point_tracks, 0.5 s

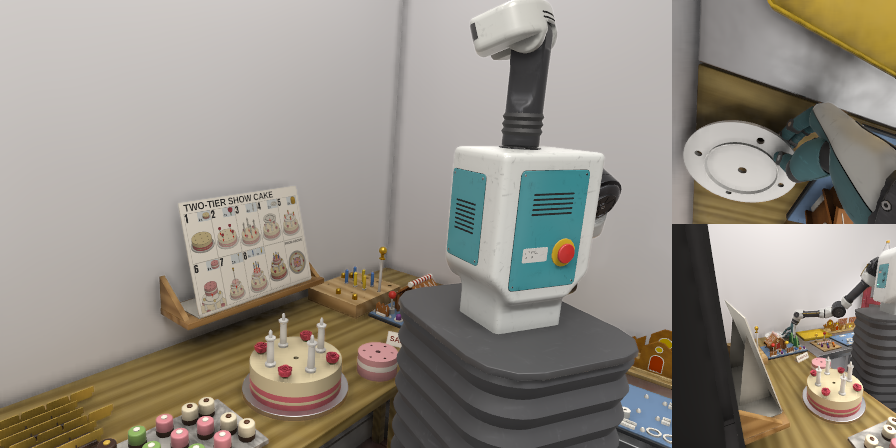R 485 259 1697, -44 20 88, 16 98 -14, 0, tips 15 41 123, 23 55 125, 6 54 125, -10 40 60, -21 39 55. Base. Camera 691, 4 -97 -25
0: (504.7, 297.3, 1.591)
1: (478.0, 296.7, 1.698)
2: (479.2, 302.6, 1.695)
3: (0.015, 0.041, 0.123)
4: (0.023, 0.055, 0.125)
5: (0.006, 0.054, 0.125)
6: (-0.010, 0.040, 0.060)
7: (-0.021, 0.039, 0.055)
base: (0.000, 0.000, 0.000)

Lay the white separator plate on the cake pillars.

0: (507.6, 296.6, 1.576)
1: (480.2, 289.6, 1.683)
2: (480.6, 295.6, 1.683)
3: (0.024, 0.089, 0.085)
4: (0.017, 0.027, 0.108)
5: (0.003, 0.026, 0.105)
6: (-0.010, 0.042, 0.057)
7: (-0.021, 0.041, 0.052)
base: (0.000, 0.000, -0.001)
